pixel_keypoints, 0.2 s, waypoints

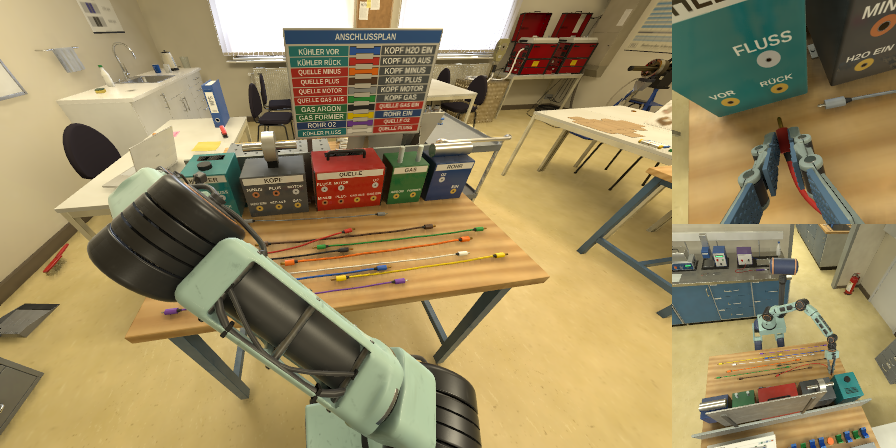R -393 -8 745, -9 25 96, 99 -9 11, 14. Base. Head -9 41. Camera 546, 0 -75 -66

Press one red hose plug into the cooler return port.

R365476512379493511386491509 B500500500 E501500
